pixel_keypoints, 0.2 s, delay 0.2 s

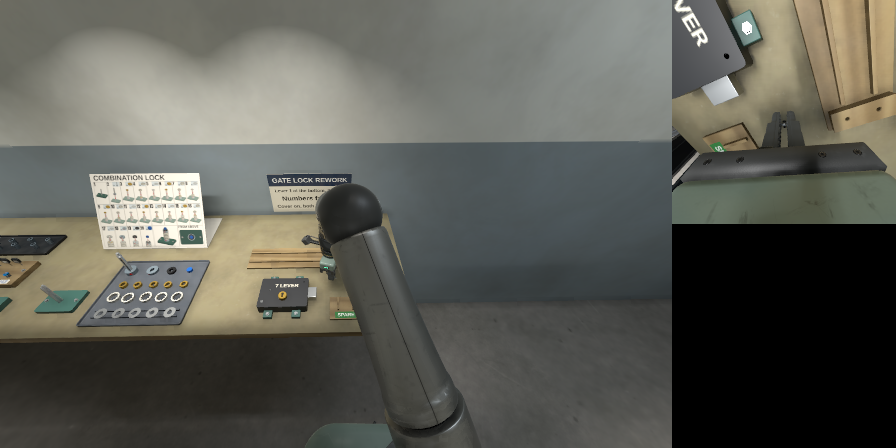R -15 181 888, 0 76 65, 26 -63 73, 8. Camera 751, 0 -76 -65

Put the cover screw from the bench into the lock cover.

R496531465491568474492563466
